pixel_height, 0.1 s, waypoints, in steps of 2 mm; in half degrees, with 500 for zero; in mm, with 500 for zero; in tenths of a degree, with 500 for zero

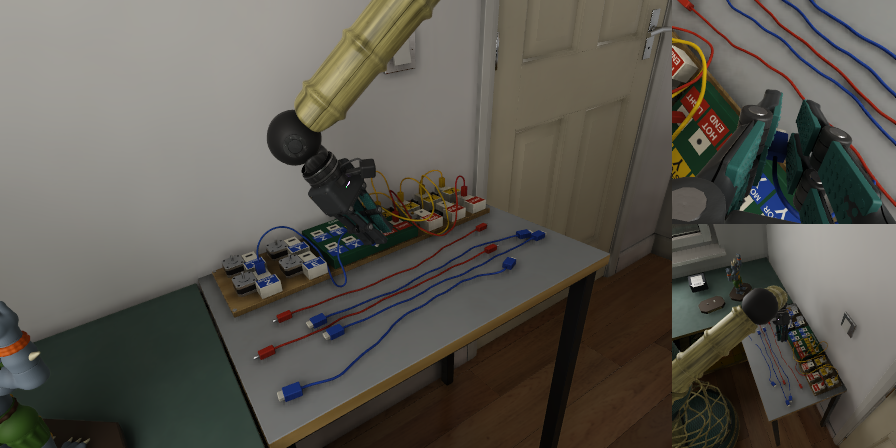R 31 360 655, 51 86 11, -47 38 -80, 16. Base. Camera 1174, -5 46 89, 99 11 0

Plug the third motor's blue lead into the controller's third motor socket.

R363233407509516521484 B500500500
